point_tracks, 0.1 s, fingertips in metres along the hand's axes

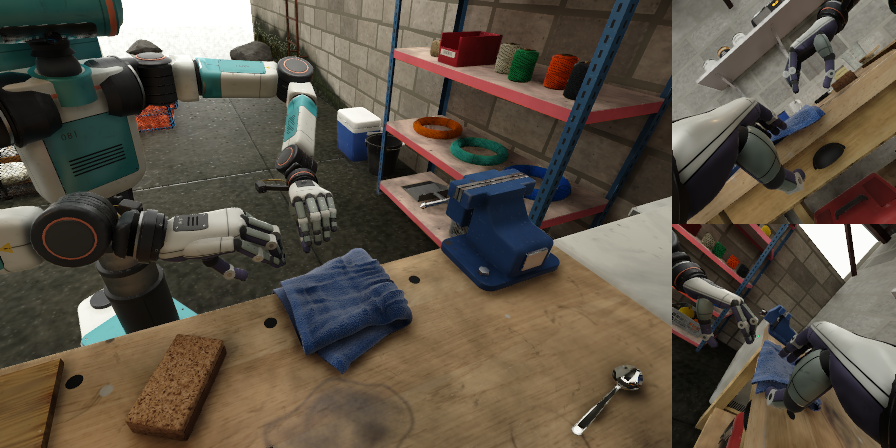R -115 55 520, 48 61 63, 82 -56 -9, 51, tips 15 15 122, 21 80 123, 4 81 123, -13 81 120, -28 82 106. L -51 34 653, 17 97 -18, -18 21 96, 67, tips 15 -7 122, 21 -88 123, 4 -88 123, -13 -89 119, -28 -89 104. Camera 566, 2 -81 -58
0: (197.9, 208.3, 0.445)
1: (238.0, 272.9, 0.524)
2: (276.4, 246.7, 0.517)
3 thumb: (0.015, 0.015, 0.122)
4 index: (0.021, 0.080, 0.123)
5 middle: (0.004, 0.081, 0.123)
6 ring: (-0.013, 0.081, 0.120)
7 little: (-0.028, 0.082, 0.106)
10: (297.7, 180.3, 0.674)
11: (305.1, 245.1, 0.694)
12: (310.2, 237.6, 0.611)
13 thumb: (0.015, -0.007, 0.122)
14 index: (0.021, -0.088, 0.123)
15 middle: (0.004, -0.088, 0.123)
16 ring: (-0.013, -0.089, 0.119)
17 little: (-0.028, -0.089, 0.104)

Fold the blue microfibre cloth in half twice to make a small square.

0: (200.3, 207.7, 0.446)
1: (239.8, 272.3, 0.525)
2: (278.1, 246.2, 0.518)
5 middle: (0.004, 0.080, 0.123)
7 little: (-0.028, 0.082, 0.107)
10: (294.6, 186.0, 0.682)
11: (303.6, 250.2, 0.697)
12: (310.1, 241.1, 0.616)
14 index: (0.022, -0.088, 0.123)
15 middle: (0.004, -0.089, 0.122)
